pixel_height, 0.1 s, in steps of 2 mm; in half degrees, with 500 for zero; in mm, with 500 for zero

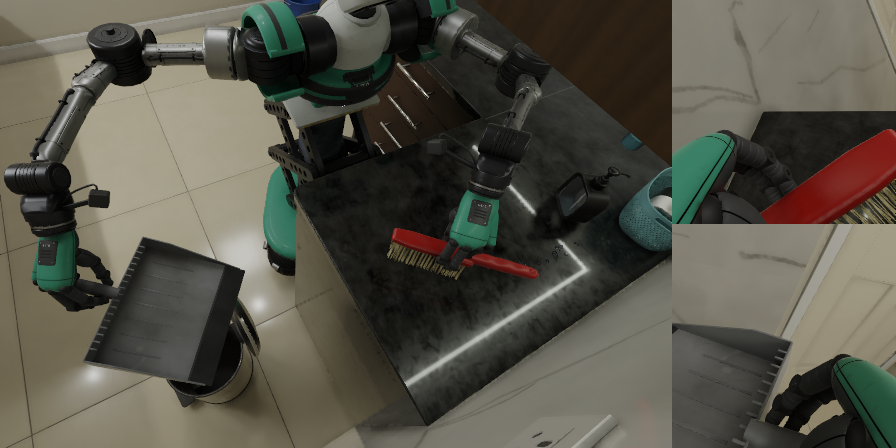R -364 666 218, 25 97 -7, -12 -4 -99, 16, tips 16 30 124, 25 61 125, 6 61 125, -10 43 56, -22 42 50. L 276 587 296, 1 100 -3, 26 3 96, 30, tips 16 -23 124, 24 -68 125, 7 -68 125, -10 -43 56, -22 -42 51. Camera 1573, 9 86 50, 99 -11 0

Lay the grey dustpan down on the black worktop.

R124283465500492490485t503528489i497487495m499487494r500500500l500500500 L453253492500488499485t503471491i498514496m498514495r500500500l501501501
